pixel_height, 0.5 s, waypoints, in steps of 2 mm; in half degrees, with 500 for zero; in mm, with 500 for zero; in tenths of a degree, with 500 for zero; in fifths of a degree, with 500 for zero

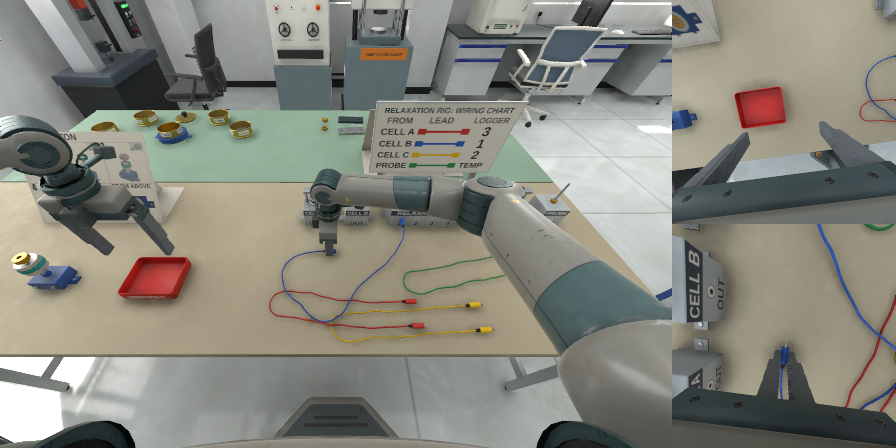R -19 654 461, 0 100 0, -1 0 -100, 13. L -447 462 330, 0 100 0, 100 0 0, 128. Base. Head 0 49. Camera 1489, 0 75 66, 100 0 0

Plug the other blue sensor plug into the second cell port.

R331237446500484500488 L136247513 B500500500
